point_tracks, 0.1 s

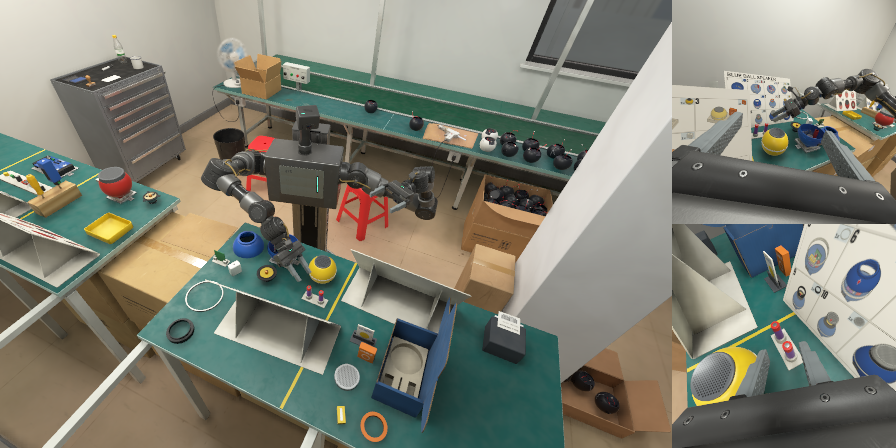R -126 193 1285, 53 84 9, -67 49 -56, 42. L 185 -89 1342, -81 42 -41, -59 -57 58, 110. Base. Camera 1140, 5 -73 -68
0: (284.9, 247.3, 1.274)
1: (307.9, 269.0, 1.302)
2: (296.1, 278.3, 1.268)
10: (403.2, 189.3, 1.391)
11: (370.8, 192.4, 1.379)
12: (392.6, 209.6, 1.304)
base: (0.000, 0.000, 0.000)

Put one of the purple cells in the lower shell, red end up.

0: (286.2, 249.6, 1.272)
1: (309.0, 271.4, 1.299)
2: (297.1, 280.7, 1.265)
10: (403.0, 189.2, 1.391)
11: (370.6, 192.3, 1.380)
12: (392.3, 209.5, 1.304)
